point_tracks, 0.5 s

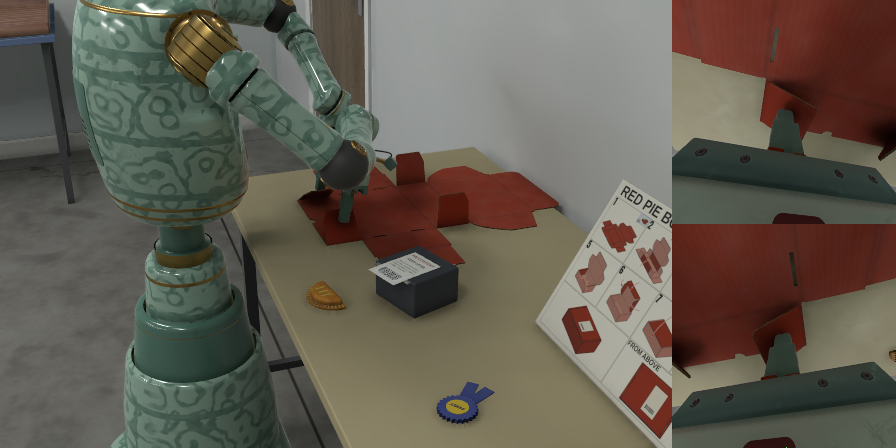R 18 -17 1925, -13 91 39, 30 41 -86, 0. L -38 -93 2094, -13 91 39, 30 41 -86, 0. Base. Camera 1638, -2 -90 -43
0: (350.8, 164.3, 1.879)
1: (341.9, 213.5, 1.934)
2: (344.7, 217.1, 1.916)
10: (325.8, 137.0, 2.048)
11: (320.6, 186.0, 2.085)
12: (318.2, 182.9, 2.103)
base: (0.000, 0.000, 0.000)

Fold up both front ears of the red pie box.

0: (343.0, 134.6, 1.838)
1: (333.2, 183.5, 1.907)
2: (352.4, 190.4, 1.873)
10: (341.8, 127.2, 1.999)
11: (348.4, 177.5, 2.039)
12: (344.0, 172.3, 2.068)
